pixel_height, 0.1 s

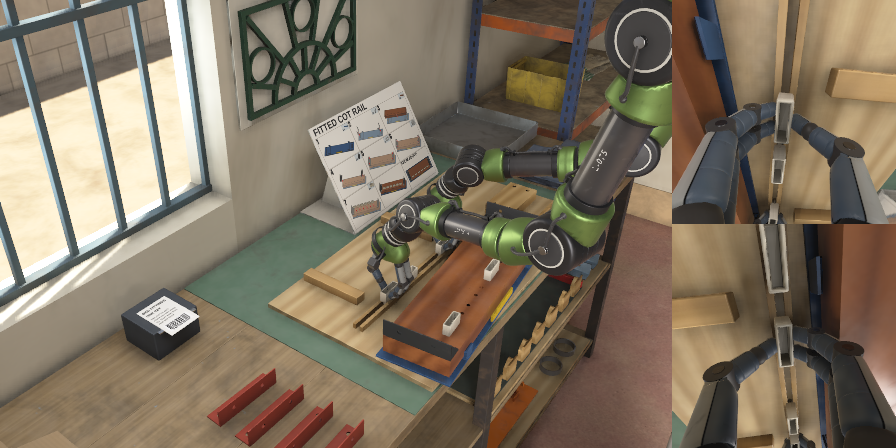R 248 983 1453, 5 100 -5, 78 -7 -62, 10, tips 0 -13 144, 12 14 146, -12 14 146. L 102 982 1266, 0 100 0, -79 0 62, 10, tips 0 13 144, 12 -14 147, -12 -14 146. Base. Camera 1033, -1 54 84, 100 2 0

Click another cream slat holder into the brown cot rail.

R444234071500500500490t500528484i500476488m500475487 L389281070500500500490t500471483i500527486m500525487 B500500500
